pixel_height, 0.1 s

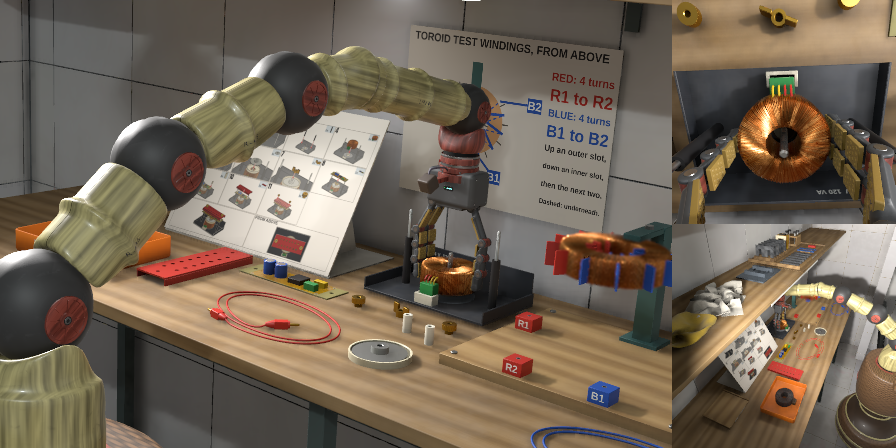R 221 540 1783, 0 100 0, -76 0 65, 95. Base. Camera 585, 1 25 97, 100 -6 0

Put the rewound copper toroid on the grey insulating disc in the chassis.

R448275041500500500489 B500500500
